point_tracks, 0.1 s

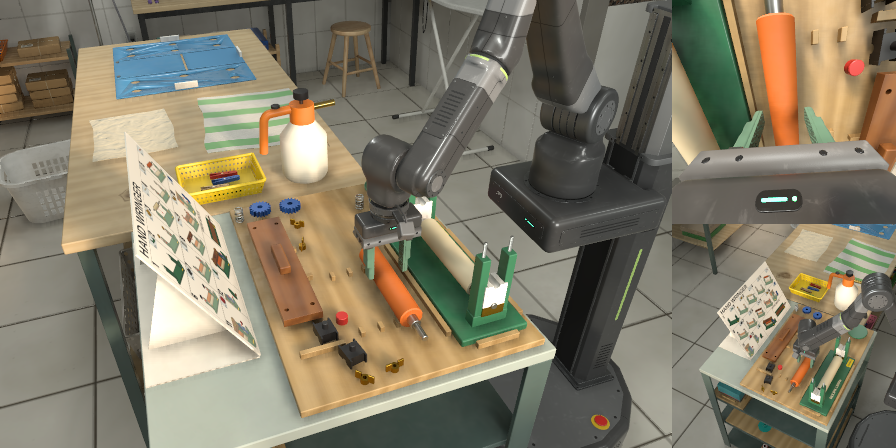R 94 81 1055, 2 82 57, -94 21 -26, 56. Base. Camera 741, -2 -82 -57
0: (387.3, 213.0, 0.986)
1: (404.0, 261.8, 1.065)
2: (366.5, 271.1, 1.045)
base: (0.000, 0.000, 0.000)

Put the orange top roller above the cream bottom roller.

0: (387.5, 220.2, 0.994)
1: (404.0, 268.1, 1.073)
2: (366.8, 277.4, 1.053)
